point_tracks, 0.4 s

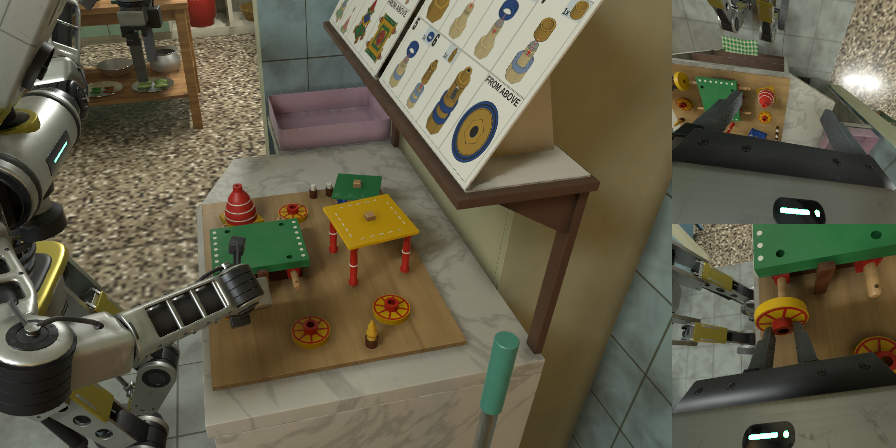R -185 150 1014, -20 27 94, 95 -19 26, 26. L -388 -327 1148, 1 82 57, -12 -57 81, 110. Base. Camera 775, -1 -82 -58
0: (235.0, 296.6, 0.901)
1: (220.1, 308.8, 1.008)
2: (245.5, 302.9, 1.020)
10: (133.6, 3.2, 1.079)
11: (151.0, 54.0, 1.201)
12: (141.0, 75.4, 1.095)
base: (0.000, 0.000, 0.000)

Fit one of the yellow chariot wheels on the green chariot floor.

0: (232.9, 312.3, 0.911)
1: (223.5, 308.4, 1.025)
2: (242.7, 305.3, 1.032)
10: (133.7, 3.3, 1.079)
11: (151.0, 54.0, 1.201)
12: (141.0, 75.4, 1.095)
